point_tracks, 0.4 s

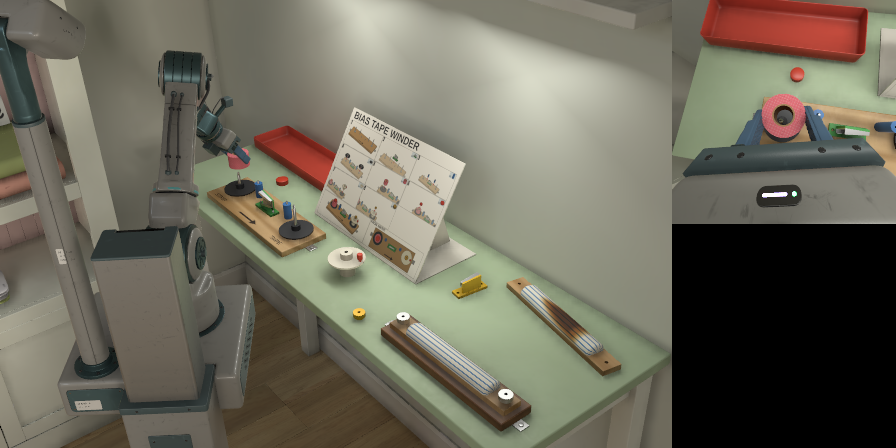R -269 -186 2258, 44 44 78, 74 30 -60, 56. Base. Camera 1141, -6 -85 -53
0: (212.0, 131.6, 2.165)
1: (227.3, 151.4, 2.281)
2: (245.9, 158.4, 2.236)
base: (0.000, 0.000, 0.000)

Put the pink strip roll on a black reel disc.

0: (212.1, 147.1, 2.191)
1: (227.7, 166.2, 2.304)
2: (244.3, 172.4, 2.266)
